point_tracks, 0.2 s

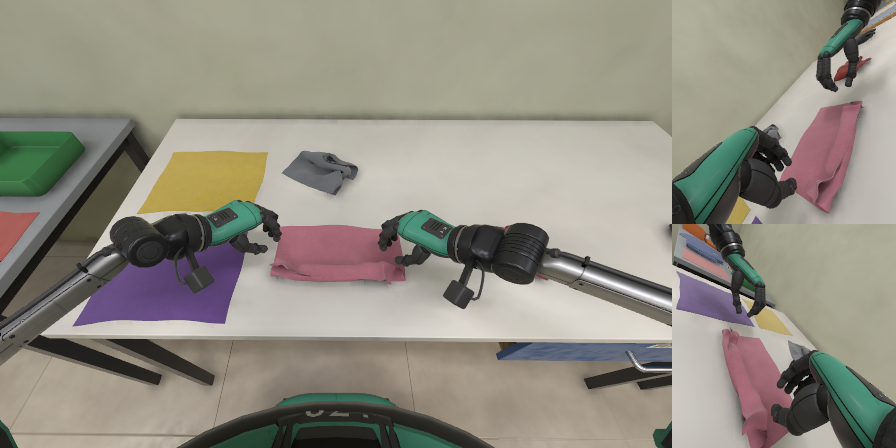R 112 55 546, -27 44 86, -65 -74 18, 22, tips 15 28 124, 21 65 125, 4 66 125, -13 66 122, -28 68 109. L -136 35 556, 27 42 87, -64 75 -17, 17, tips 15 -31 125, 21 -63 125, 4 -63 125, -12 -63 122, -27 -65 109. Base. Head 0 49. Camera 1359, 0 -61 -79
0: (425.4, 224.3, 0.443)
1: (399.5, 259.3, 0.542)
2: (384.7, 243.0, 0.550)
3: (0.015, 0.028, 0.124)
4: (0.021, 0.065, 0.125)
5: (0.004, 0.066, 0.125)
6: (-0.013, 0.066, 0.122)
7: (-0.028, 0.068, 0.109)
10: (231.5, 213.3, 0.452)
11: (260.6, 247.7, 0.553)
12: (273.2, 233.7, 0.559)
13: (0.015, -0.031, 0.125)
14: (0.021, -0.063, 0.125)
15: (0.004, -0.063, 0.125)
16: (-0.012, -0.063, 0.122)
17: (-0.027, -0.065, 0.109)
base: (0.000, 0.000, 0.000)
head: (0.001, 0.850)

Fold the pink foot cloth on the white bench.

0: (426.3, 240.5, 0.433)
1: (397.7, 266.2, 0.539)
2: (385.1, 247.8, 0.544)
5: (0.004, 0.065, 0.125)
10: (230.1, 227.9, 0.445)
11: (261.7, 253.4, 0.552)
12: (272.4, 237.5, 0.557)
13: (0.015, -0.030, 0.125)
17: (-0.027, -0.066, 0.109)
